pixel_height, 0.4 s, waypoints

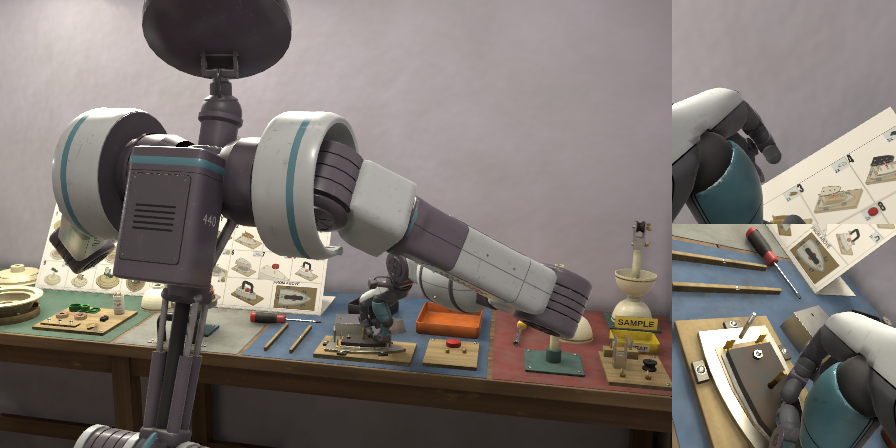R 101 640 1701, 0 100 -1, -46 1 89, 0, tips 24 46 132, 27 71 135, 9 54 90. L -214 335 2043, 9 93 35, -24 36 -90, 39, tips 22 -17 145, 22 -99 147, 9 -54 92. Base. Camera 677, 0 20 98, 100 0 0

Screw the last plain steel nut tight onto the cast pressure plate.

R374339037501581500500t501504499i501497499m500500499 L262197343500500500501t500500501i500501500m500500500 B500500500
